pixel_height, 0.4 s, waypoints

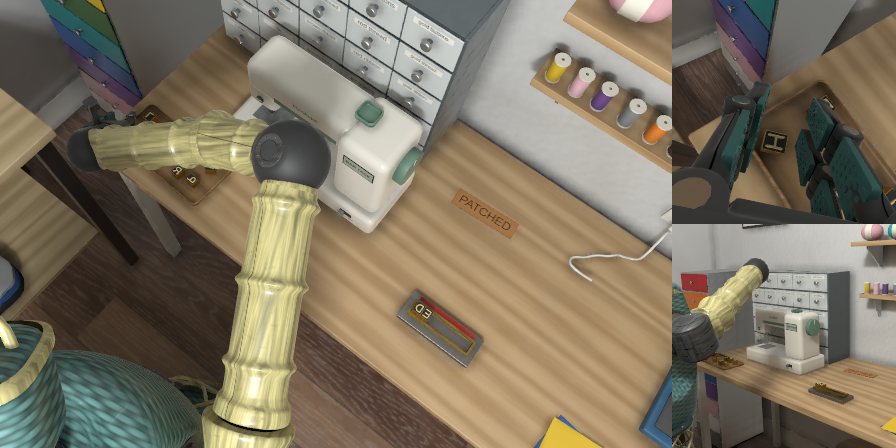R -413 1210 717, -3 73 69, 100 0 5, 34. Camera 1286, 5 93 37, 100 -6 0

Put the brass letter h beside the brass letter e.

R124130047500499500500
